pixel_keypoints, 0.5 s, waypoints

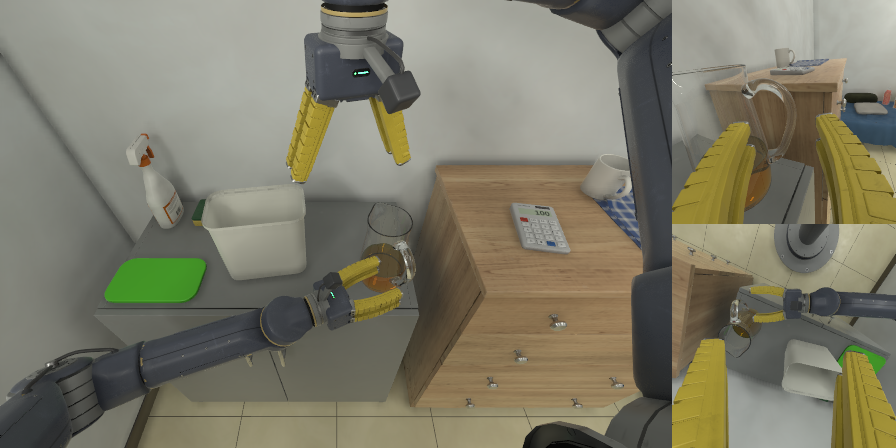R 17 -78 412, 0 71 71, -95 21 -21, 110. L 109 121 660, 91 -30 29, 42 64 -64, 68. Camera 1487, 0 -71 -71

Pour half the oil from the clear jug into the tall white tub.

R515272500557400501462426499 L475578550539584529512522563
